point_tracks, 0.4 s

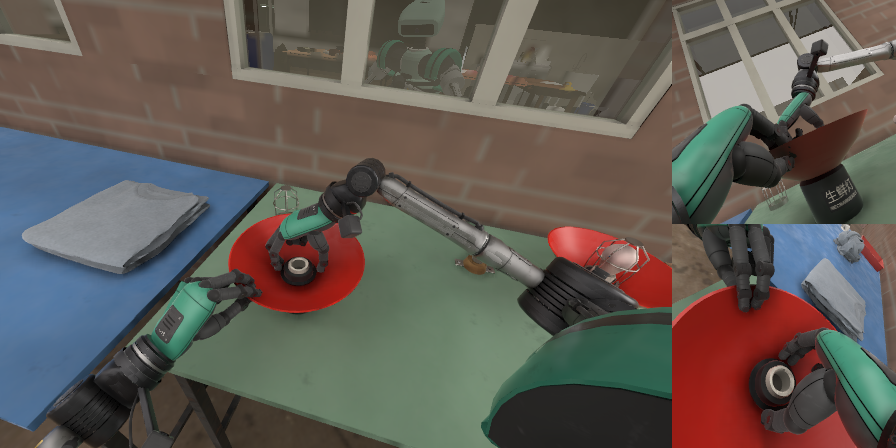R -71 79 531, -7 80 60, -99 -11 3, 67, tips 15 5 124, 24 87 125, 7 88 125, -10 40 65, -21 39 59. L -141 116 448, 57 -7 82, -26 93 26, 0, tips 15 -42 123, 24 -51 125, 6 -54 124, -10 -43 56, -22 -42 51. Base. Head -32 28. Camera 488, 9 -80 -60
0: (298.2, 212.9, 0.459)
1: (320.6, 265.8, 0.530)
2: (276.7, 260.6, 0.532)
3: (0.015, 0.005, 0.124)
4: (0.024, 0.087, 0.125)
5: (0.007, 0.088, 0.125)
6: (-0.010, 0.040, 0.065)
7: (-0.021, 0.039, 0.059)
10: (173.1, 319.6, 0.350)
11: (248.6, 298.1, 0.451)
12: (250.7, 287.7, 0.446)
13: (0.015, -0.042, 0.123)
14: (0.024, -0.051, 0.125)
15: (0.006, -0.054, 0.124)
16: (-0.010, -0.043, 0.056)
17: (-0.022, -0.042, 0.051)
base: (0.000, 0.000, 0.000)
head: (-0.553, 0.494)

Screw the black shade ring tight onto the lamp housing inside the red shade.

0: (298.0, 213.7, 0.462)
1: (315.2, 255.0, 0.557)
2: (278.5, 273.6, 0.508)
3: (0.015, 0.006, 0.124)
10: (172.8, 319.8, 0.350)
11: (248.6, 298.1, 0.451)
12: (250.6, 287.7, 0.445)
13: (0.023, -0.079, 0.101)
14: (0.016, -0.023, 0.108)
15: (0.004, -0.033, 0.110)
16: (-0.010, -0.043, 0.055)
head: (-0.552, 0.494)
